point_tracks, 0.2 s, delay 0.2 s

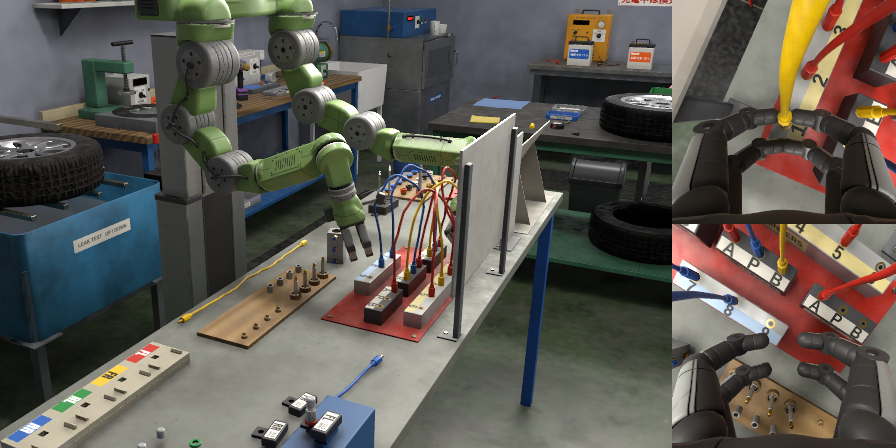R 57 73 1634, 26 90 36, 12 34 -93, 27, tips 19 -22 130, 18 21 131, -18 22 130, -18 -22 131. L 340 69 1812, -4 99 -9, -100 -3 7, 9, tips 19 13 131, 18 -12 131, -18 -4 131, -18 6 130. Base. Camera 720, 1 -94 -34
0: (346.4, 207.5, 1.591)
1: (357.8, 250.4, 1.656)
2: (360.9, 258.1, 1.612)
3: (0.019, -0.022, 0.130)
4: (0.018, 0.021, 0.131)
5: (-0.018, 0.022, 0.130)
6: (-0.018, -0.022, 0.131)
10: (467.5, 203.5, 1.823)
11: (460.9, 249.5, 1.813)
12: (472.2, 249.9, 1.810)
13: (0.019, 0.013, 0.131)
14: (0.018, -0.012, 0.131)
15: (-0.018, -0.004, 0.131)
16: (-0.018, 0.006, 0.130)
base: (0.000, 0.000, 0.000)

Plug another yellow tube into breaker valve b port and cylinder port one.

0: (346.4, 207.5, 1.592)
1: (357.8, 250.4, 1.656)
2: (360.9, 258.0, 1.612)
6: (-0.018, -0.023, 0.131)
10: (467.2, 206.1, 1.827)
11: (462.4, 252.0, 1.817)
12: (470.2, 252.3, 1.815)
13: (0.019, 0.003, 0.125)
14: (0.015, 0.004, 0.121)
15: (-0.018, 0.011, 0.120)
16: (-0.018, -0.009, 0.121)
